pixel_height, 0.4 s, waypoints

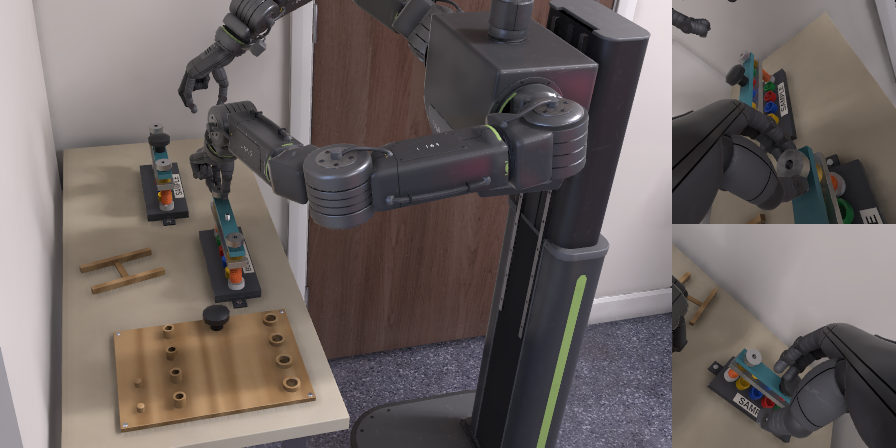R -218 642 1429, 0 100 0, -96 0 -27, 35, tips 13 15 104, 20 63 105, 5 63 105, -8 34 55, -18 33 50. L -181 749 1297, 1 100 0, 54 0 -84, 22, tips 14 -21 104, 19 -56 105, 6 -55 105, -9 -36 47, -18 -35 43. Base. Camera 856, 2 53 85, 100 -4 0

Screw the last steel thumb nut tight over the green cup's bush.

R205104214500500500499t500500500i500500500m500500500r500500500l500500499 L218189107500501500505t500503500i499497500m500498500r500500500l500500500 B500500500
